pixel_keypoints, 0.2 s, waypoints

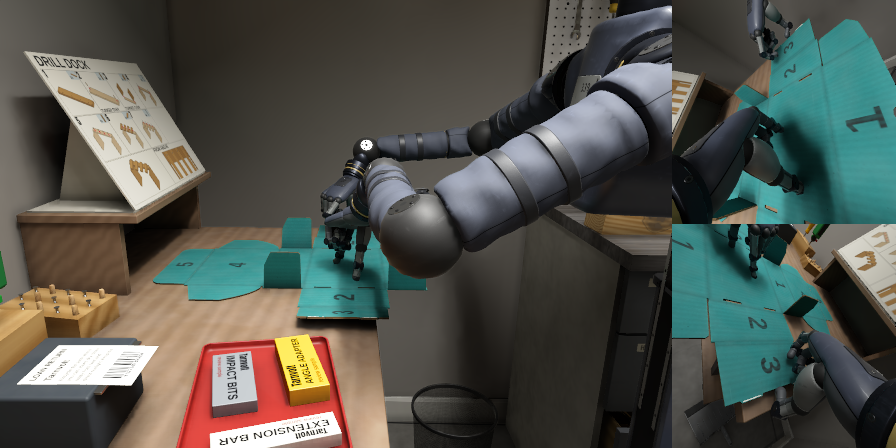R 11 12 1254, -6 97 22, -66 13 -74, 30, tips 13 15 107, 16 77 107, 6 43 74, -10 40 66, -22 39 59. L 21 82 986, -18 96 21, 40 27 -88, 60, tips 12 8 124, 13 -91 127, 6 -45 63, -10 -43 56, -22 -42 51. Base. Camera 339, 0 -96 -27

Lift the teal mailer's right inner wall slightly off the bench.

R505428488508496486497499490t504502499i500501501m500500500r500500500l500500500 L519487502516581507502565494t503482503i502508501m500500500r500500500l500500500 B500500500
